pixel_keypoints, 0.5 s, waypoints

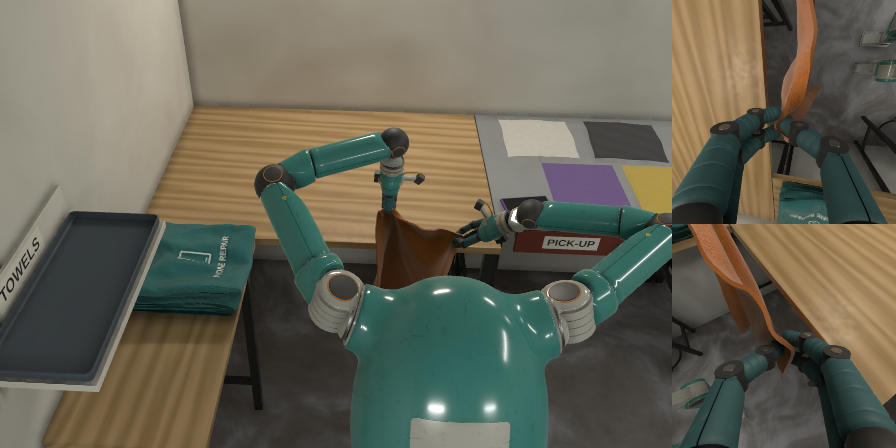R 334 41 1790, -61 28 74, 54 -53 65, 0, tips 0 -7 146, 12 7 148, -12 6 147. L 139 -41 1743, 1 64 77, -12 76 -64, 0, tips 0 3 145, 12 -11 146, -12 -10 146. Base. Camera 2074, 0 -78 -63

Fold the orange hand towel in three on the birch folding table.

R654485497623520497626514497t500527484i500478488m500478488 L554434505551486503551474506t500475484i500520491m500518491 B500500500
